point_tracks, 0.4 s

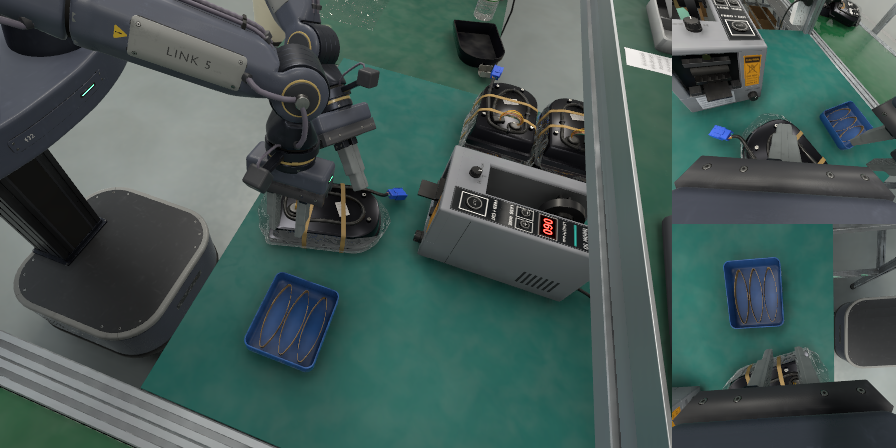R -75 0 590, -13 71 69, -95 -29 12, 31. L 39 -69 642, 34 92 18, -73 38 -57, 0. Camera 599, 7 -56 -82
0: (290.6, 158.0, 0.508)
1: (301.8, 227.8, 0.587)
2: (271.1, 218.1, 0.593)
10: (333.8, 111.3, 0.620)
11: (353.9, 183.4, 0.636)
12: (362.3, 179.6, 0.648)

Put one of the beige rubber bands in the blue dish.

0: (304.6, 160.9, 0.538)
1: (315.3, 226.4, 0.618)
2: (287.2, 222.5, 0.618)
10: (333.7, 111.1, 0.620)
11: (353.8, 183.3, 0.636)
12: (362.3, 179.4, 0.648)
